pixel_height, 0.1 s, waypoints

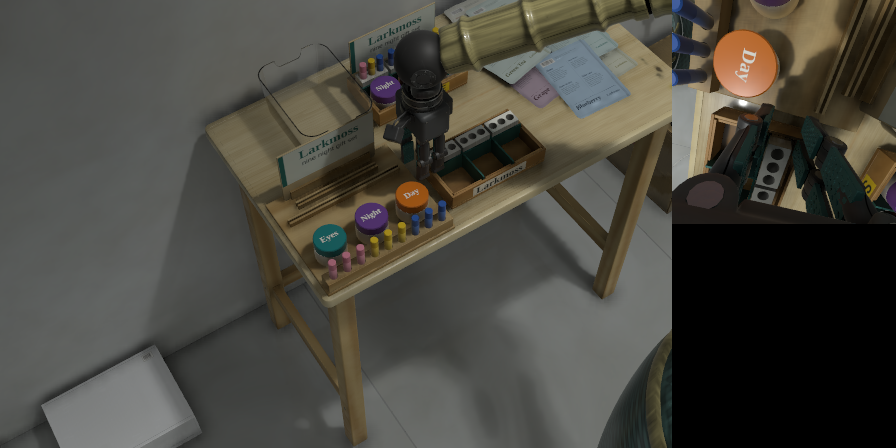R 65 1262 1030, 1 100 -1, -51 1 86, 33. Camera 1324, -5 81 58, 100 6 0

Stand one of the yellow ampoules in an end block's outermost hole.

R421157063500500500499
